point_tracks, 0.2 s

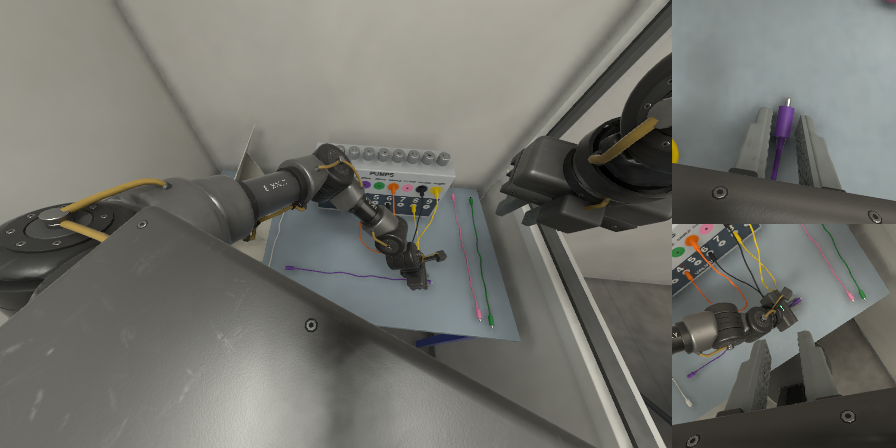R 255 -17 313, 16 23 96, 88 40 -25, 25. L 300 187 750, 57 48 67, -11 85 -52, 22. Base. Head 28 58. Camera 1609, 0 -53 -85
0: (601.9, 172.1, 0.198)
1: (500.5, 204.9, 0.318)
2: (535.1, 217.3, 0.307)
10: (412.5, 266.3, 0.670)
11: (425.3, 285.0, 0.740)
12: (424.1, 272.9, 0.761)
base: (0.000, 0.000, 0.000)
head: (0.489, 1.018)

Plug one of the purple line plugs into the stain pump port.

0: (601.2, 171.9, 0.198)
1: (500.1, 204.7, 0.318)
2: (534.7, 217.2, 0.307)
10: (411.8, 267.2, 0.675)
11: (424.6, 285.7, 0.744)
12: (423.4, 273.6, 0.766)
head: (0.489, 1.015)
